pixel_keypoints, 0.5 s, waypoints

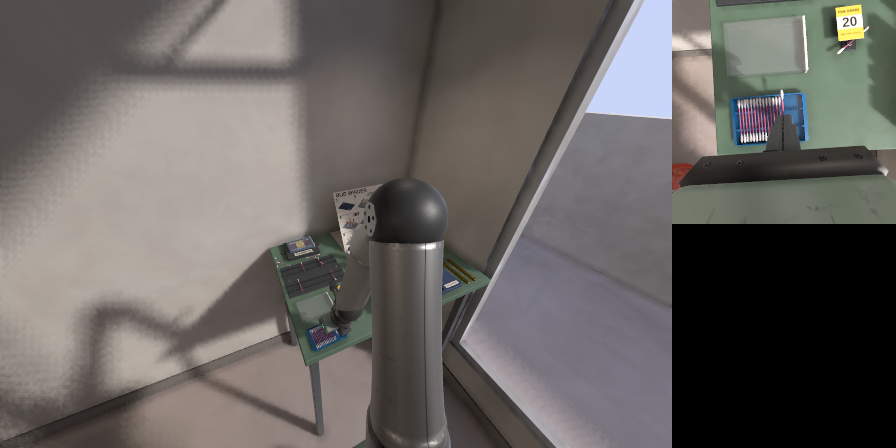R -5 340 745, -17 60 79, 90 -23 37, 1. Base. Camera 719, 0 -85 -53

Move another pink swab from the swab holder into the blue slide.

R505643503494660499503654507 B500500500
